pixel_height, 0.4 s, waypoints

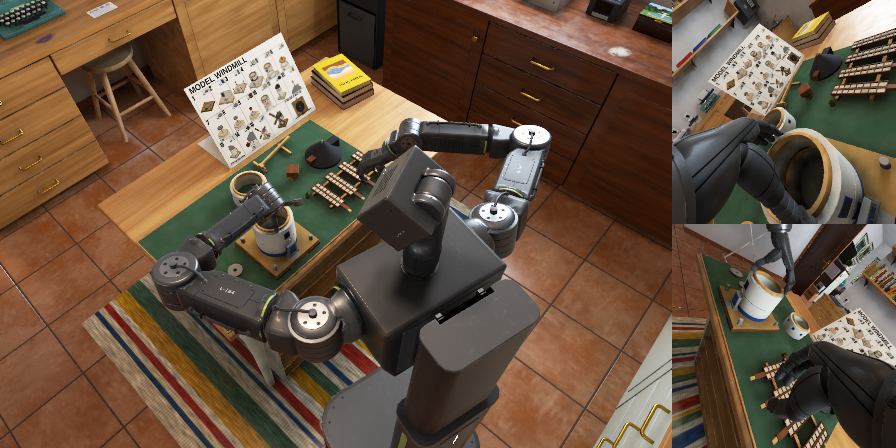R 67 1064 966, 0 100 0, -99 0 16, 23, tips 12 21 105, 20 57 106, 5 58 106, -8 34 55, -18 33 49. L -217 1074 853, -1 100 0, 31 0 -95, 81, tips 12 18 99, 18 -96 100, 3 -97 101, -11 -97 98, -24 -95 81. Base. Camera 1226, -3 80 60, 100 3 0

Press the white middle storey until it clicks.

R371179162500500500499t500500500i500500500l500500500 L272217135500500500500t501500500i500500500m500500500r500501500l500500500 B500500500
